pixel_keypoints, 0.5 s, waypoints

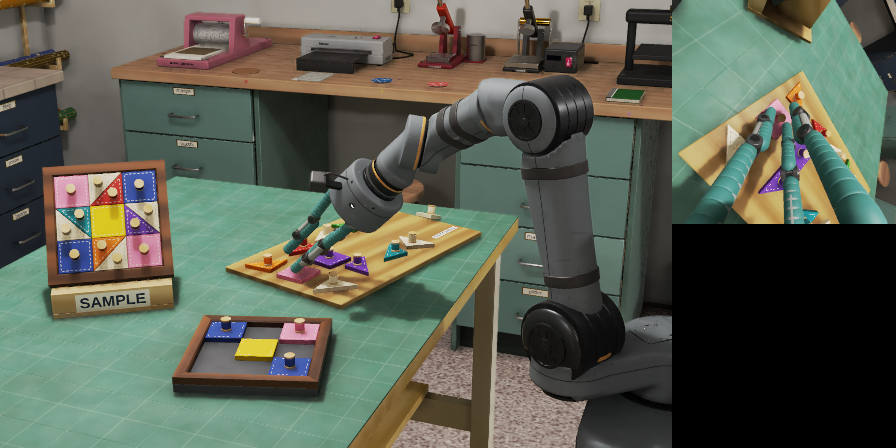R -58 52 1611, -62 57 54, -64 -76 6, 26. Camera 641, -2 -94 -34

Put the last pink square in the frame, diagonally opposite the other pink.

R507485502470564502452531502
